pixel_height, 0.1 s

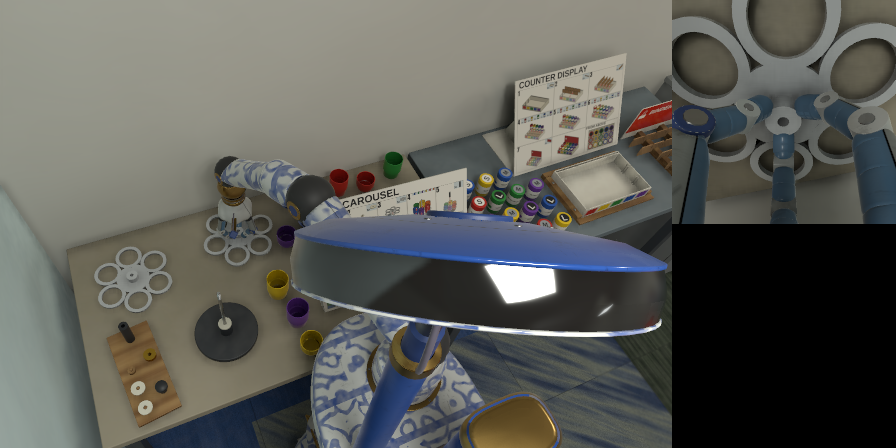R -180 1270 857, 0 100 0, -90 0 43, 21, tips 0 -18 146, 16 9 146, -17 10 146. Base. Camera 1298, 6 82 57, 100 -7 0

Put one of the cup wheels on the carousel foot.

R234230051500498500486t500511495i485492492m514492492 B500500500
